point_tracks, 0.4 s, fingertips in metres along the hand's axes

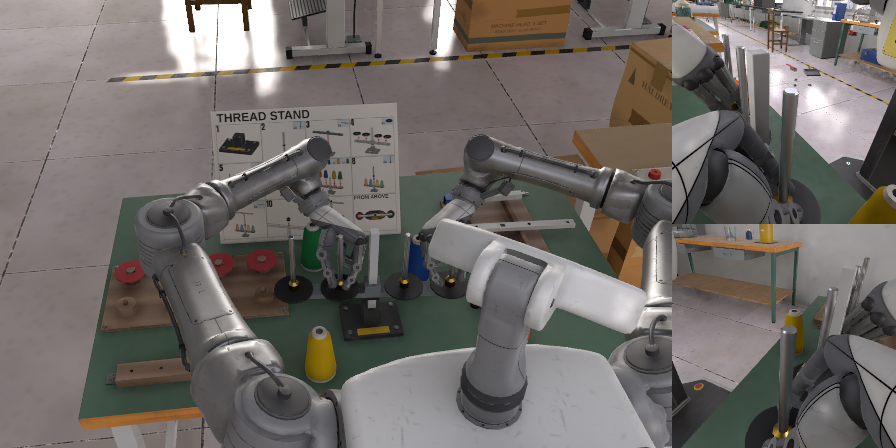R 216 102 1293, 15 98 15, -96 17 -21, 16, tips 15 27 134, 16 71 135, 7 47 79, -11 44 71. L 9 111 1291, -8 100 4, -99 -8 11, 2, tips 16 -36 133, 18 -61 134, 7 -48 68, -11 -47 60. Base. Camera 1028, -1 -77 -64
0: (440.5, 214.8, 1.275)
1: (456.9, 274.7, 1.297)
2: (439.5, 278.3, 1.289)
3 thumb: (0.015, 0.027, 0.134)
4 index: (0.016, 0.071, 0.135)
5 middle: (0.007, 0.047, 0.079)
6 ring: (-0.011, 0.044, 0.071)
10: (344.7, 218.6, 1.286)
11: (334.0, 280.9, 1.292)
12: (345.4, 281.9, 1.290)
13 thumb: (0.016, -0.036, 0.133)
14 index: (0.018, -0.061, 0.134)
15 middle: (0.007, -0.048, 0.068)
16 ring: (-0.011, -0.047, 0.060)
base: (0.000, 0.000, 0.000)

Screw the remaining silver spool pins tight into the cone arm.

0: (435.4, 211.9, 1.284)
1: (454.9, 270.2, 1.306)
2: (439.4, 275.0, 1.296)
3 thumb: (0.015, 0.028, 0.134)
4 index: (0.016, 0.072, 0.135)
5 middle: (0.007, 0.047, 0.081)
6 ring: (-0.011, 0.043, 0.071)
10: (345.5, 217.2, 1.287)
11: (335.3, 279.5, 1.294)
12: (345.7, 280.4, 1.291)
13 thumb: (0.025, -0.069, 0.118)
14 index: (0.023, -0.035, 0.121)
16 ring: (-0.011, -0.046, 0.060)
